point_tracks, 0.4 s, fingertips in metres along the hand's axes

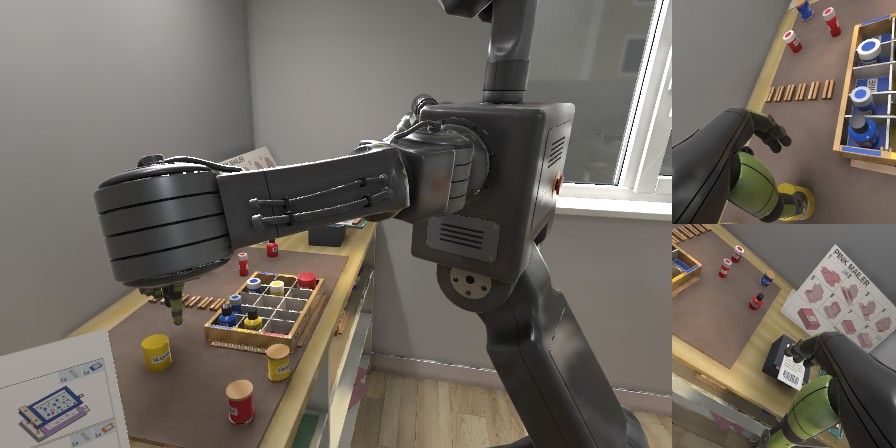R 140 -134 1145, 1 94 33, -97 -7 22, 96, tips 15 -12 123, 21 106 124, 4 106 125, -13 107 122, -28 104 102. L -301 157 737, 0 94 33, 46 29 -84, 54, tips 15 -12 124, 24 -81 126, 7 -81 125, -10 -40 66, -22 -40 59. Base. Camera 1301, 0 -94 -33
0: (384.4, 135.1, 1.105)
1: (403.2, 177.9, 1.132)
2: (363.3, 176.3, 1.157)
3 thumb: (0.015, -0.012, 0.123)
4 index: (0.021, 0.106, 0.124)
5 middle: (0.004, 0.106, 0.125)
6 ring: (-0.013, 0.107, 0.122)
7 little: (-0.028, 0.104, 0.102)
10: (165.2, 248.0, 0.697)
11: (177.1, 316.7, 0.706)
12: (172.2, 298.1, 0.768)
13 thumb: (0.015, -0.012, 0.124)
14 index: (0.024, -0.081, 0.126)
15 middle: (0.007, -0.081, 0.125)
16 ring: (-0.010, -0.040, 0.066)
17 little: (-0.022, -0.040, 0.059)
base: (0.000, 0.000, 0.000)

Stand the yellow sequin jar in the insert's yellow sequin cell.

0: (384.3, 135.1, 1.106)
1: (403.1, 177.9, 1.132)
2: (363.3, 176.2, 1.158)
10: (141.5, 267.8, 0.672)
11: (153.8, 338.9, 0.680)
12: (150.8, 317.8, 0.742)
16 ring: (-0.010, -0.040, 0.065)
